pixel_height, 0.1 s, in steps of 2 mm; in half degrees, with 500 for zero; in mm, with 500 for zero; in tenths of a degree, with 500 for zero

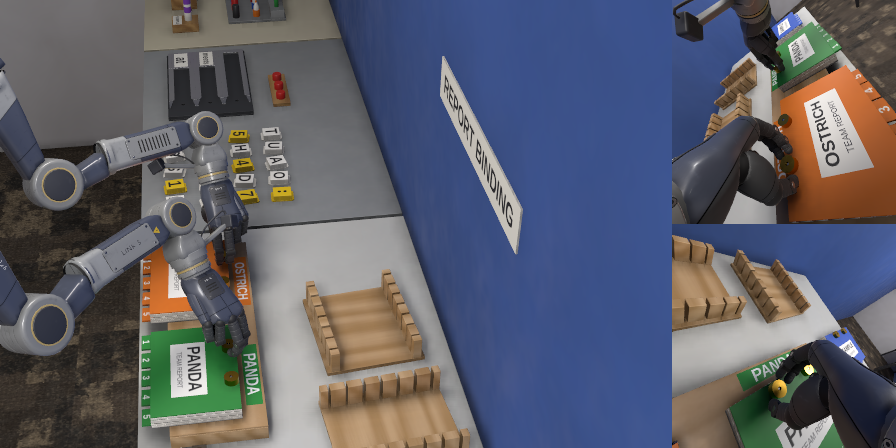R -194 1201 1335, 0 100 0, 68 0 -74, 29, tips 15 25 124, 24 69 126, 6 69 125, -10 41 63, -22 40 57. L -230 1203 1594, 0 100 0, -39 0 92, 28, tips 15 -26 124, 24 -69 125, 7 -69 126, -10 -41 57, -22 -41 52. Base. Camera 2135, 0 58 81, 100 0 0

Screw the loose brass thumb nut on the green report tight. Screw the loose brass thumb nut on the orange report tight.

R227340467500446500499t500499500i500500500m500500500r500500502l500500502 L220250467500446500501t500501500i500500500m499500500r500501505l500501503 B500500500
